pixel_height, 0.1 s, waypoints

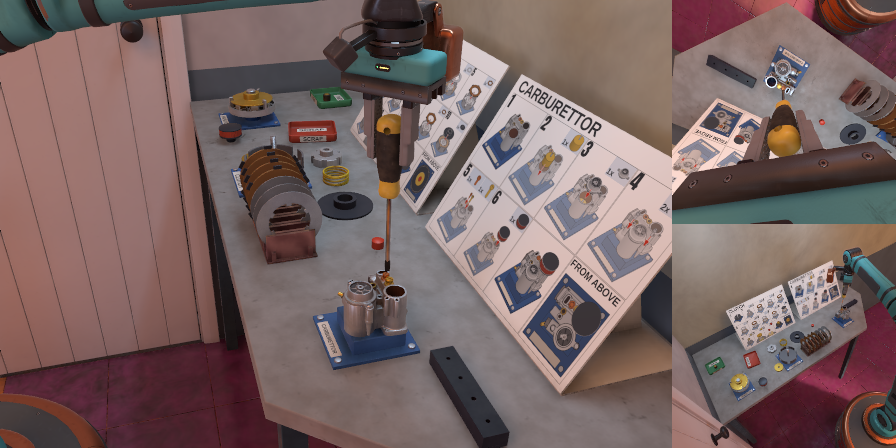R 64 314 719, 1 100 0, -84 1 54, 33. Camera 581, 0 50 87, 100 0 0

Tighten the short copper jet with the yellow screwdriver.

R389150267500412501490
